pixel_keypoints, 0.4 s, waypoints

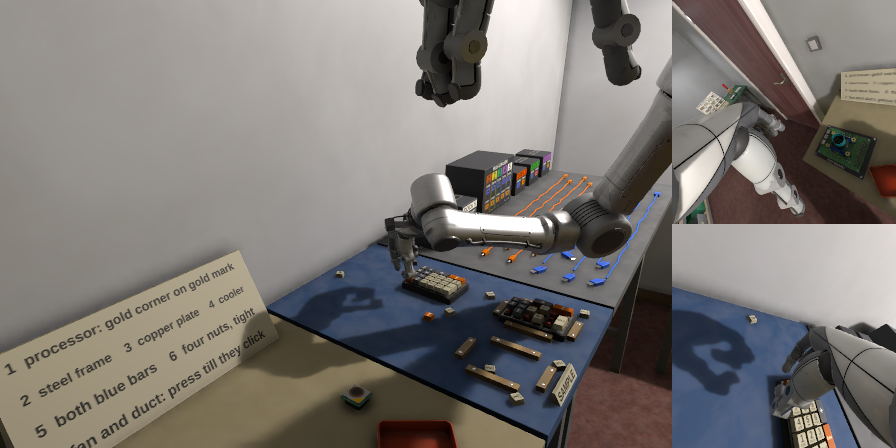R 147 107 1060, 4 93 36, -27 -33 90, 11, tips 16 31 123, 18 70 124, 7 47 80, -11 43 71. L 115 -91 278, 4 93 36, 95 -15 28, 104, tips 9 10 133, 25 -112 135, 6 -113 135, -11 -113 131. Base. Camera 542, -4 -93 -36

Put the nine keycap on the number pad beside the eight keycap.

R501483583502557579504548582t500499500i500500500m500500500r500500500 L720062500 B500500500
